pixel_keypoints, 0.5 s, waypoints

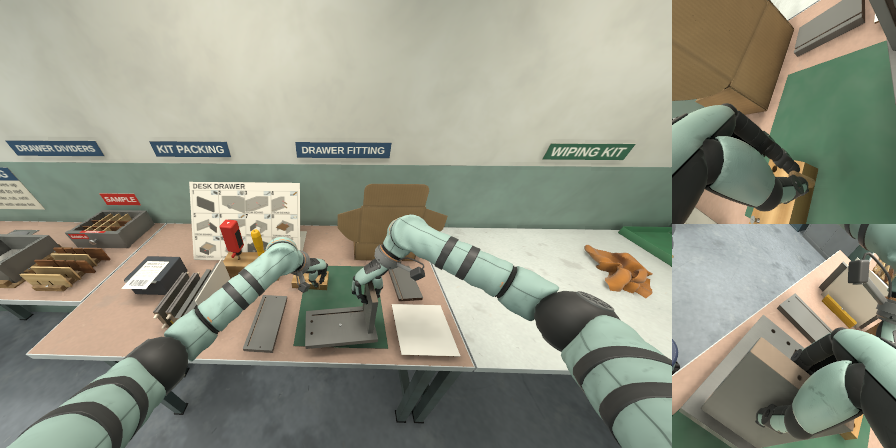R 83 191 574, 11 87 47, -99 12 2, 9, tips 12 25 105, 18 46 104, 4 47 103. L -53 180 691, 0 80 60, -69 43 -58, 0, tips 13 -30 104, 14 -46 105, 5 -38 53. Base. Camera 631, 0 -81 -59

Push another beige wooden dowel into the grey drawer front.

R529554501535610501528611501t501516495i499493498m500496498 L472580352471626369478622366t501492497i501507497m500501500 B500500500
